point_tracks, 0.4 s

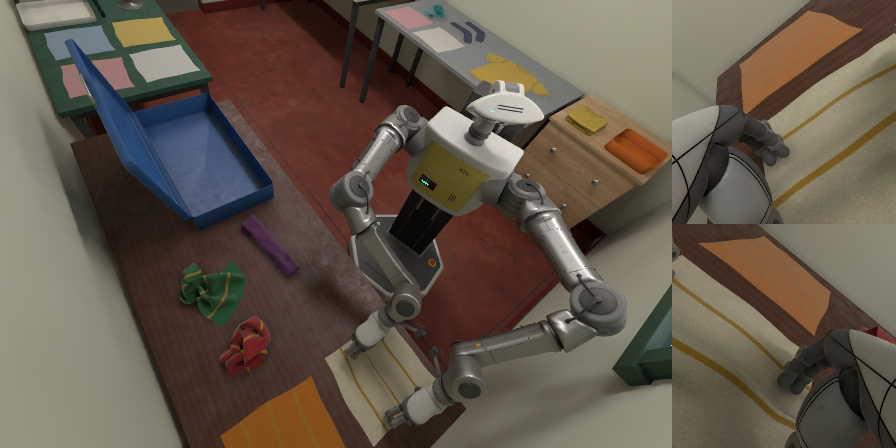R 85 378 945, -15 53 83, -81 43 -41, 71, tips 11 6 134, 25 93 135, 6 94 135, -11 44 66. L 195 523 873, -15 54 83, 80 -42 42, 84, tips 10 -1 134, 26 -101 135, 6 -101 135, -11 -43 72. Base. Camera 1776, 14 -53 -84
0: (371.7, 335.3, 0.845)
1: (373.2, 335.4, 0.964)
2: (350.8, 352.6, 0.926)
3: (0.011, 0.006, 0.134)
4: (0.025, 0.093, 0.135)
5: (0.006, 0.094, 0.135)
6: (-0.011, 0.044, 0.066)
10: (417.9, 401.8, 0.773)
11: (414.8, 391.8, 0.895)
12: (389.2, 416.0, 0.851)
13: (0.010, -0.001, 0.134)
14: (0.026, -0.101, 0.135)
15: (0.006, -0.101, 0.135)
16: (-0.011, -0.043, 0.072)
base: (0.000, 0.000, 0.000)

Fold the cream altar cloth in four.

0: (371.4, 335.7, 0.848)
1: (371.3, 336.9, 0.964)
2: (352.4, 351.4, 0.932)
3: (0.011, 0.015, 0.134)
4: (0.025, 0.089, 0.135)
5: (0.006, 0.089, 0.135)
6: (-0.011, 0.044, 0.065)
10: (417.5, 402.1, 0.777)
11: (410.8, 395.3, 0.892)
12: (392.6, 412.5, 0.861)
13: (0.012, -0.022, 0.134)
14: (0.025, -0.089, 0.136)
15: (0.006, -0.090, 0.135)
16: (-0.011, -0.043, 0.069)
